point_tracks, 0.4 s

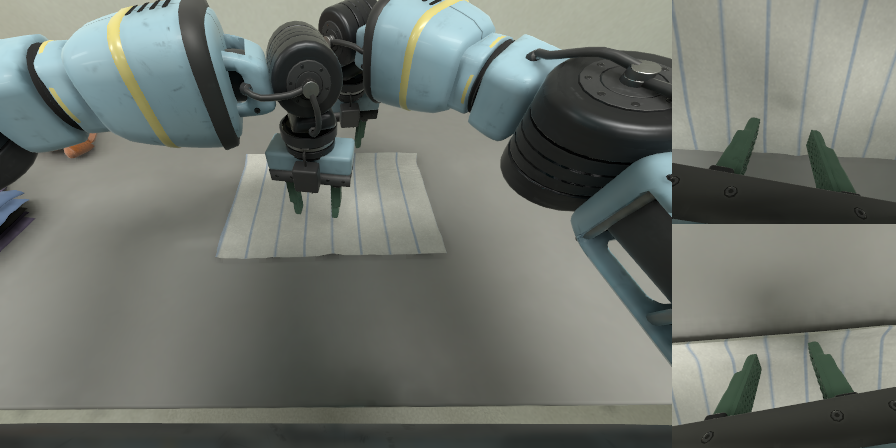R 16 -175 539, -3 46 89, 99 -12 9, 52. L -32 -28 421, 1 62 79, 99 10 -9, 51. Base. Head 0 52. Camera 373, 0 -62 -78
0: (346.1, 88.8, 0.433)
1: (325.9, 142.6, 0.536)
2: (358.8, 139.7, 0.542)
10: (309.6, 144.2, 0.327)
11: (337.1, 208.3, 0.418)
12: (295.1, 204.1, 0.424)
base: (0.000, 0.000, 0.000)
head: (0.002, 0.902)

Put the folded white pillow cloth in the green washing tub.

0: (330.7, 98.7, 0.443)
1: (314.3, 147.6, 0.550)
2: (348.4, 147.4, 0.550)
10: (329.1, 164.7, 0.324)
11: (353.4, 222.2, 0.418)
12: (308.7, 222.7, 0.418)
